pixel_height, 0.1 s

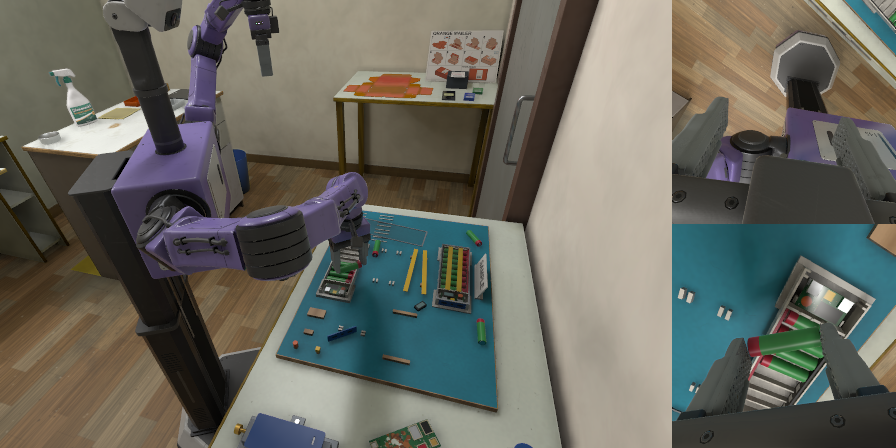R 4 633 696, 0 100 -1, -93 0 -36, 61. L -197 229 1033, 0 100 0, 19 0 -98, 94. Base. Camera 723, -3 59 81, 100 5 0

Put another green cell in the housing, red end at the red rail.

R347249087501550499491 L265065494 B500500500
